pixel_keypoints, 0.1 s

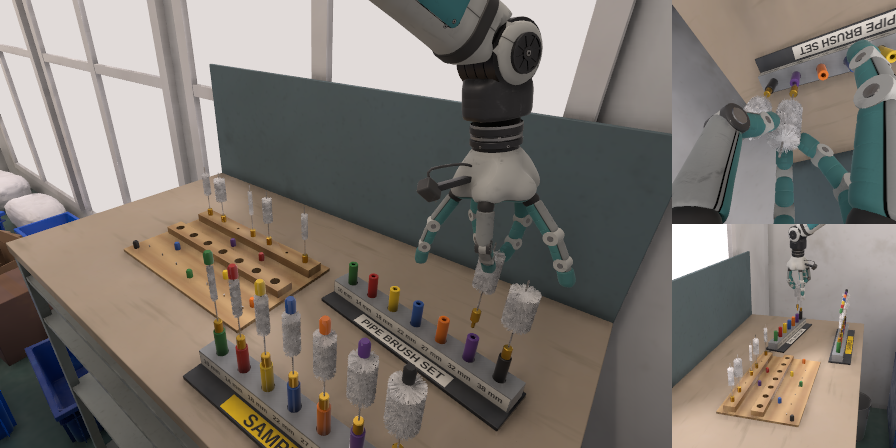R 211 42 540, 13 91 39, 51 -40 76, 25, tips 0 -21 146, 89 -29 145, 12 17 146, -11 16 147, -89 -29 145. Base. Camera 517, 2 -88 -47

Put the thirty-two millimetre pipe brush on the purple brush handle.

R655424508651559517655543496t500519489i500500500m491487492r510485491l500500500 B500500500
